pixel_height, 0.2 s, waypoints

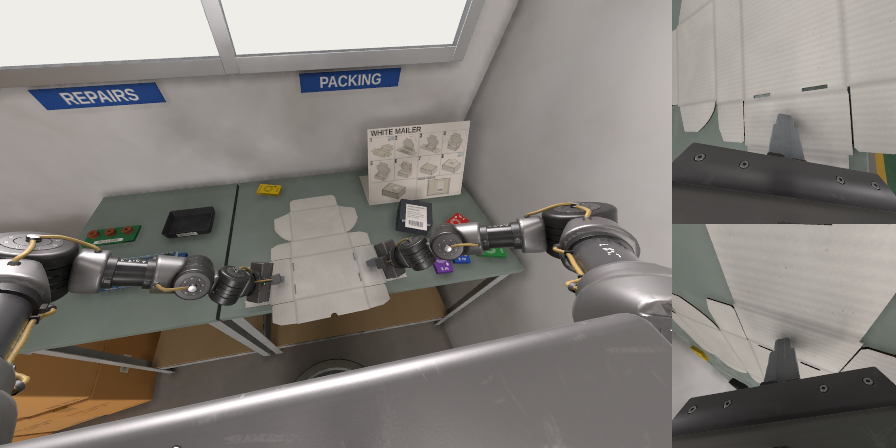R 119 695 372, -49 82 30, 36 50 -79, 0. L -185 695 311, 37 82 44, -8 50 -86, 0. Base. Head -10 52. Camera 714, 0 79 62, 100 0 0

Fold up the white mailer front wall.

R369262017499500500500 L279279017499500500501 B500500500
